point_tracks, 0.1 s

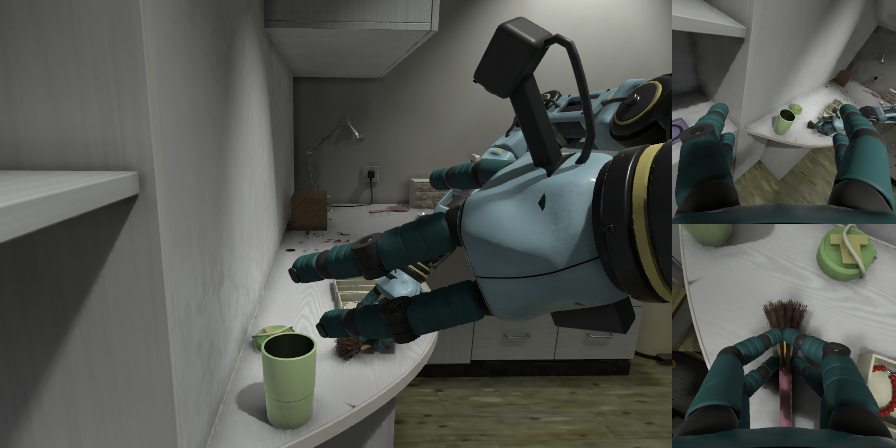R 59 205 767, -55 83 -3, -43 -26 87, 0, tips 19 -7 130, 19 6 130, -19 15 131, -19 -12 131. L 41 12 277, -56 9 82, 72 -44 54, 112, tips 19 66 131, 19 -66 131, -19 -66 131, -19 66 131. Camera 399, 1 -97 -22
0: (403.7, 280.5, 0.771)
1: (370.2, 338.3, 0.759)
2: (364.8, 333.0, 0.776)
3: (0.019, -0.007, 0.130)
4: (0.019, 0.006, 0.130)
5: (-0.019, 0.015, 0.131)
6: (-0.019, -0.012, 0.131)
10: (590.9, 227.0, 0.179)
11: (453.8, 200.3, 0.313)
12: (324.1, 295.9, 0.242)
13: (0.019, 0.066, 0.131)
14: (0.019, -0.066, 0.131)
15: (-0.019, -0.066, 0.131)
16: (-0.019, 0.066, 0.131)

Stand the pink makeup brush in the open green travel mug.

0: (403.9, 273.0, 0.766)
1: (369.7, 330.8, 0.753)
2: (364.2, 325.6, 0.771)
3: (0.019, -0.005, 0.129)
4: (0.019, 0.002, 0.129)
5: (-0.019, 0.011, 0.130)
6: (-0.019, -0.007, 0.129)
10: (591.0, 227.5, 0.178)
11: (453.9, 200.3, 0.313)
12: (324.1, 295.9, 0.242)
